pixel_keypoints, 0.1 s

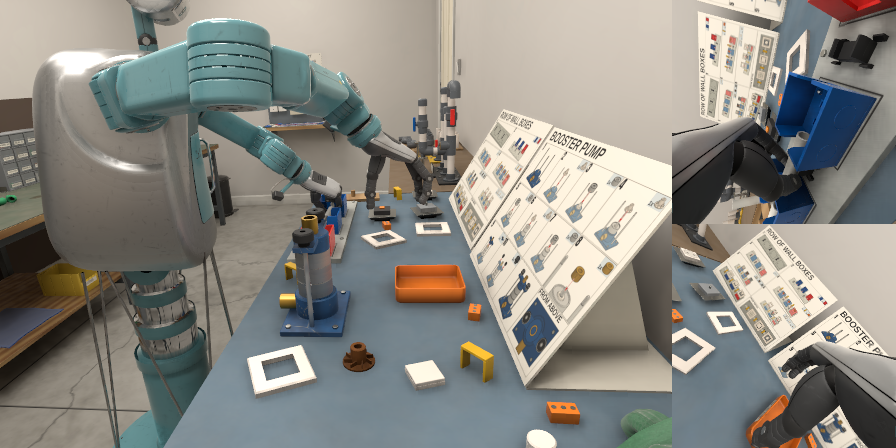R 116 -48 844, 7 95 31, 97 -14 19, 85, tips 15 -3 124, 21 97 125, 4 96 125. L -15 -38 1208, 13 61 78, -99 3 14, 6, tips 16 -31 124, 16 -60 126, 6 -45 63. Base. Camera 382, -7 -95 -31

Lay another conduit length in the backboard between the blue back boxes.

R557368500532467499586457501t500500500i500500500m500500500 L487435500490479500497479501t502484495i502516494m500500500 B500500500
